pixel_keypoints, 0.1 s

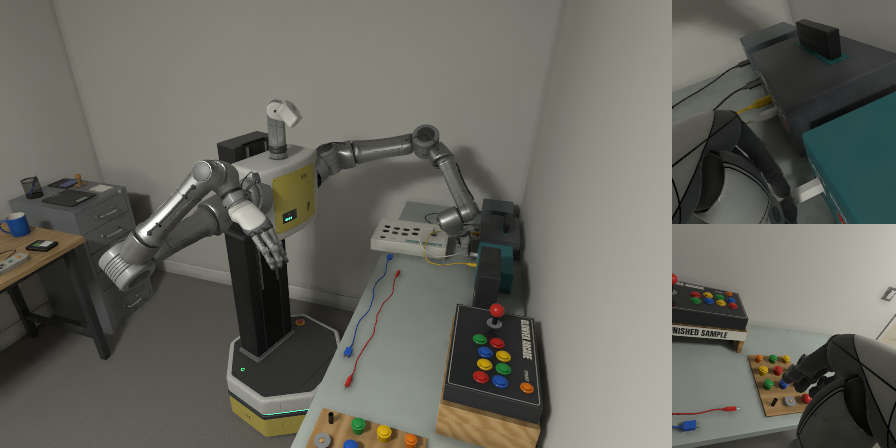R -168 72 1093, 26 84 48, 55 28 -79, 104, tips 9 -10 133, 25 112 135, 7 113 135, -11 113 131. L 513 117 1633, 30 89 35, -36 44 -82, 0, tips 18 -41 122, 19 -62 123, 7 -47 74, -11 -44 68. Base. Camera 904, -1 -88 -47

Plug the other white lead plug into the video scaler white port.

R419481500t500500500 L624503500629546497630540503t498508500i499492500m500500501r500500504 B500500500
